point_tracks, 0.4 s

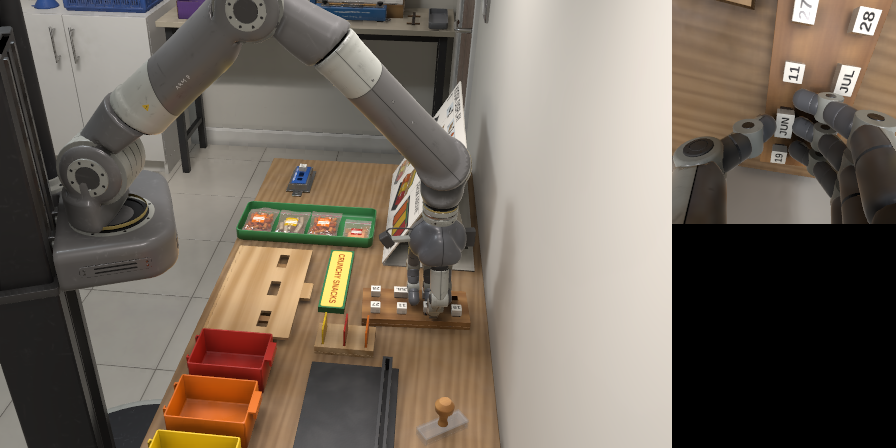R 177 141 1276, 0 86 51, -4 -51 86, 15, tips 0 -20 176, 30 17 178, 0 18 179, -30 17 178. Camera 1603, 0 -86 -51
0: (435.9, 244.3, 1.214)
1: (432.4, 305.1, 1.261)
2: (429.4, 293.6, 1.291)
3: (0.000, -0.020, 0.176)
4: (0.030, 0.017, 0.178)
5: (0.000, 0.018, 0.179)
6: (-0.030, 0.017, 0.178)

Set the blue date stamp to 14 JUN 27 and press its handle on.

0: (431.1, 225.7, 1.202)
1: (427.5, 285.1, 1.256)
2: (425.3, 278.6, 1.273)
3: (0.000, -0.018, 0.175)
4: (0.030, 0.018, 0.178)
5: (0.000, 0.014, 0.178)
6: (-0.030, 0.018, 0.178)
